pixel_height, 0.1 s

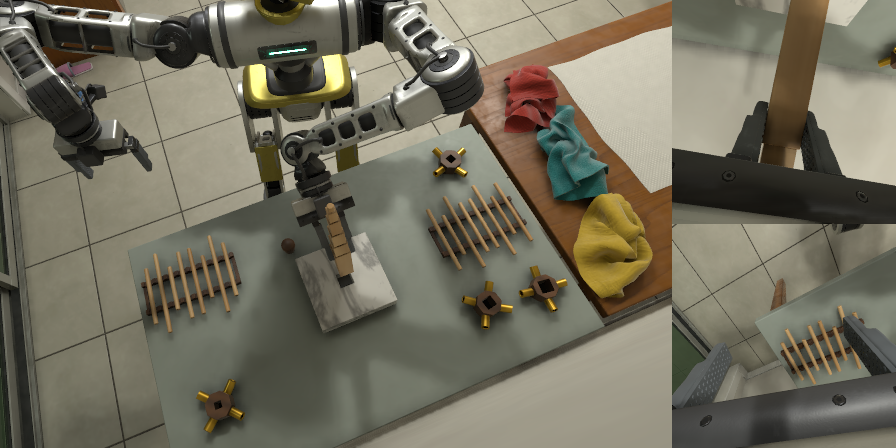R -474 754 477, 0 100 0, 99 0 12, 110. L -24 801 311, 33 55 -76, 93 -6 36, 32. Base. Camera 1005, -4 91 42, 100 4 0

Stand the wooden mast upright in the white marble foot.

R117167251 L342253189490499504469
